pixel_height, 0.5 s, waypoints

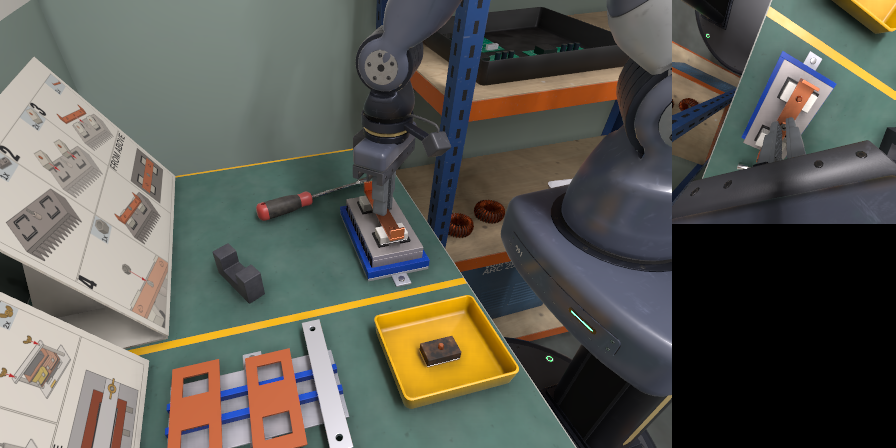R 60 395 523, 0 100 0, -51 0 -86, 9. Base. Camera 471, -2 64 77, 100 3 0

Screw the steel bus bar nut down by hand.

R382203076499623500491 B500500500
